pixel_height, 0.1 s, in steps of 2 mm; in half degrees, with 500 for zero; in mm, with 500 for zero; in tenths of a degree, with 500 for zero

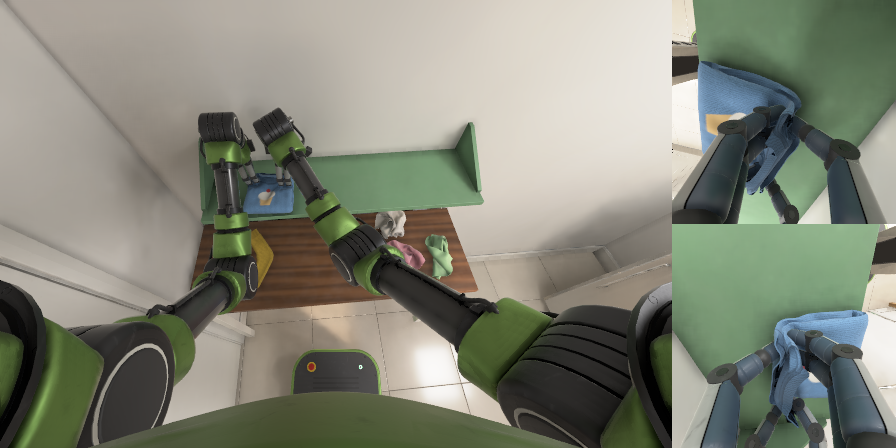R -159 606 540, -6 100 -7, 5 -7 -100, 2, tips 0 -8 143, 12 11 145, -12 11 145. L -263 605 540, 8 100 -6, -24 8 97, 0, tips 0 11 146, 12 -6 148, -12 -4 146. Base. Camera 1831, 0 85 52, 100 0 0

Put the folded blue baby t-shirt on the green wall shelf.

R285176608497500500498t500516491i500486494m500486494 L254176609497500500500t500475486i500521489m500518490
